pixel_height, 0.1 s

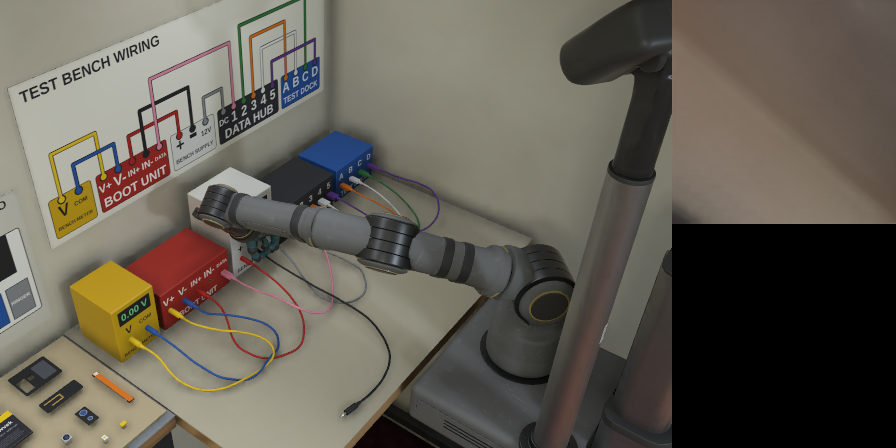R -126 961 1148, -1 100 1, 69 0 72, 0, tips 13 35 90, 16 46 92, 6 37 52. Base. Camera 995, 1 61 80, 100 -2 0

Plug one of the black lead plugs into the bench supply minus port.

R266257034500494500500t506522482i506478481m500500500 B500500500
